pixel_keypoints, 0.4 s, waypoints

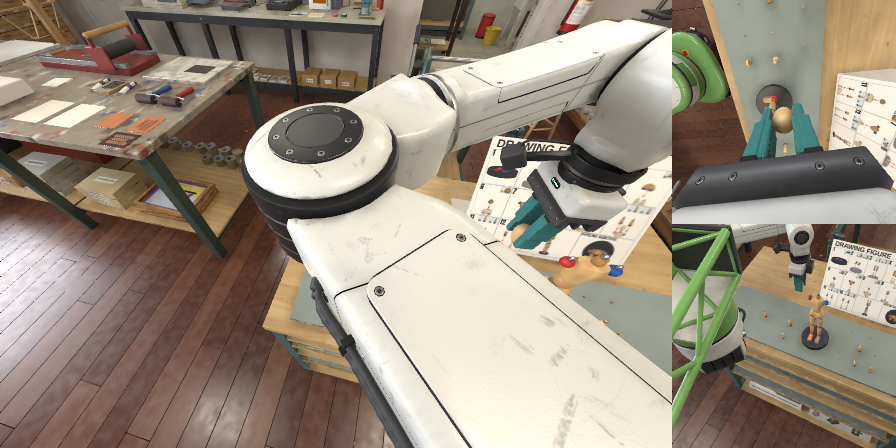R 308 16 379, 0 61 79, 13 -78 61, 25. Base. Camera 1422, 0 -62 -79

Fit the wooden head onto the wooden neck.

R877398202776522301768503269 B500500500
